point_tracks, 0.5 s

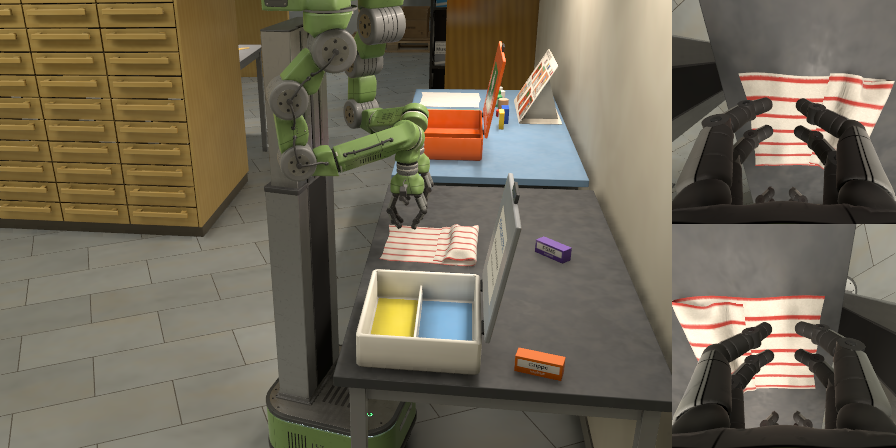R 203 -6 2076, 4 92 40, -98 -5 20, 25, tips 18 -21 147, 18 20 146, -18 20 147, -18 -21 147. L 239 -76 2233, 4 92 40, 98 5 -21, 25, tips 18 20 147, 18 -21 146, -18 -21 147, -18 21 147. Base. Camera 939, -3 -92 -40
0: (406.3, 181.2, 2.028)
1: (414.1, 221.2, 2.071)
2: (398.4, 220.4, 2.080)
3: (0.018, -0.021, 0.147)
4: (0.018, 0.020, 0.146)
5: (-0.018, 0.020, 0.147)
6: (-0.018, -0.021, 0.147)
10: (413.3, 160.8, 2.185)
11: (420.6, 198.3, 2.228)
12: (405.8, 197.8, 2.237)
13: (0.018, 0.020, 0.147)
14: (0.018, -0.021, 0.146)
15: (-0.018, -0.021, 0.147)
16: (-0.018, 0.021, 0.147)
base: (0.000, 0.000, 0.000)

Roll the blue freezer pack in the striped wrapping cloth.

0: (389.7, 188.5, 2.046)
1: (397.5, 228.0, 2.090)
2: (382.0, 227.1, 2.099)
4: (0.018, 0.021, 0.146)
10: (397.2, 167.5, 2.204)
11: (404.3, 204.7, 2.247)
12: (389.7, 203.9, 2.256)
13: (0.018, 0.021, 0.147)
